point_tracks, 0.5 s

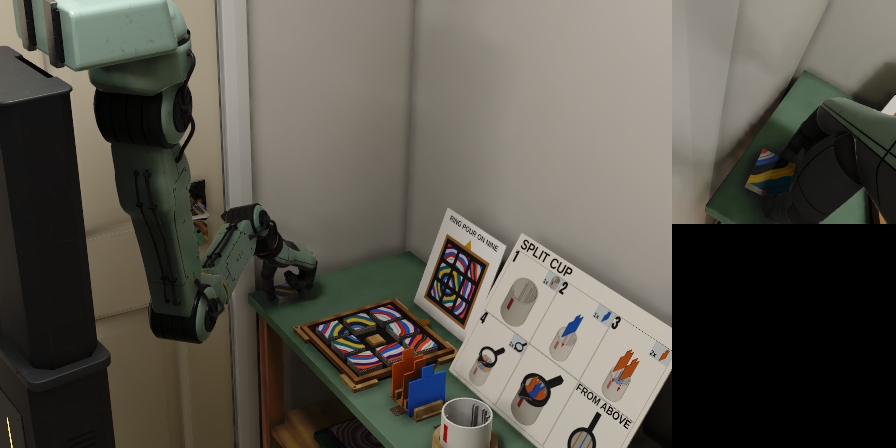R -109 142 2278, -12 80 59, 84 -23 49, 28, tips 19 23 149, 20 88 150, 8 52 88, -13 48 78. Camera 1962, 1 -90 -44
0: (289.9, 245.2, 2.208)
1: (274.7, 291.8, 2.266)
2: (294.1, 285.9, 2.290)
3: (0.019, 0.023, 0.149)
4: (0.020, 0.088, 0.150)
5: (0.008, 0.052, 0.088)
6: (-0.013, 0.048, 0.078)

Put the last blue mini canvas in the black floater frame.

0: (291.3, 237.2, 2.197)
1: (279.1, 283.4, 2.260)
2: (292.2, 279.3, 2.276)
3: (0.021, 0.034, 0.147)
4: (0.021, 0.077, 0.149)
5: (0.008, 0.052, 0.081)
6: (-0.013, 0.048, 0.073)
